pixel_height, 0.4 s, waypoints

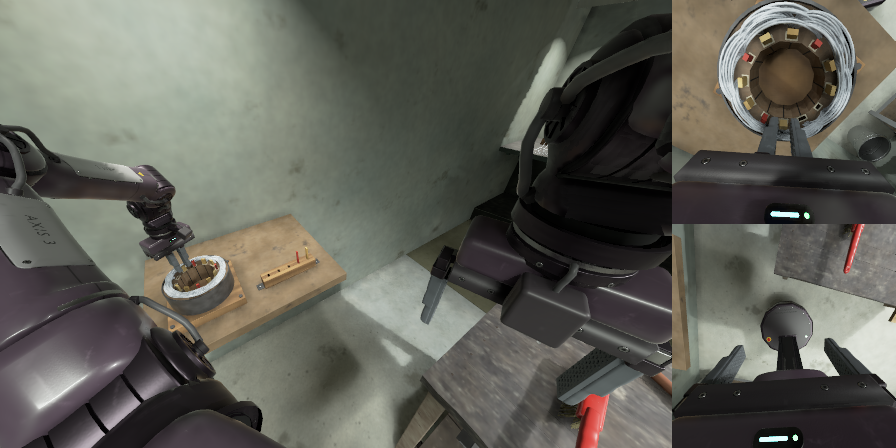R 154 224 115, 0 100 0, 80 0 -61, 110. L -460 485 480, 0 100 0, -44 0 -90, 16. Base. Camera 600, 0 57 82, 100 0 0

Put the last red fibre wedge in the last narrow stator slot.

R492344377500500500500 L194253150501484500500 B500500500
